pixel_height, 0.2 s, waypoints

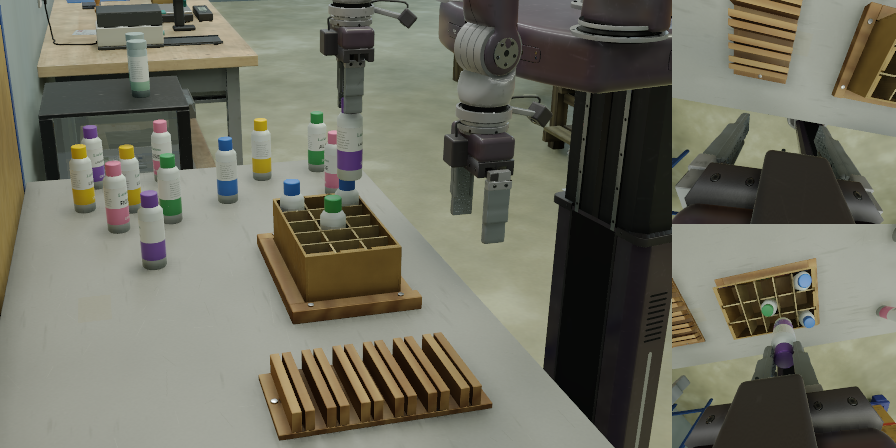R 21 344 1376, -1 100 1, -25 -1 97, 27. L 184 428 1088, -1 100 0, -26 0 97, 94. Base. Camera 625, 0 37 93, 100 0 0

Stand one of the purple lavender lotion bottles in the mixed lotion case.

R370131260499500500490 L476218196499501500500 B500500500
